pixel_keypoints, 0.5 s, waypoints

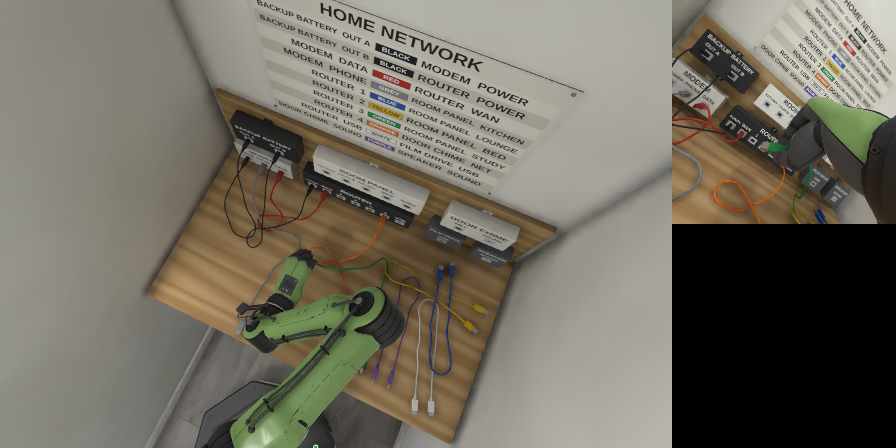R -72 86 1124, 36 -29 89, 28 -87 -40, 4, tips 16 33 124, 17 58 126, 7 45 62, -11 44 55. Base. Camera 2063, -1 -31 -95

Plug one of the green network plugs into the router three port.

R453580500470555501472547504t502513496i501487496m500500500r500499500 B500500500
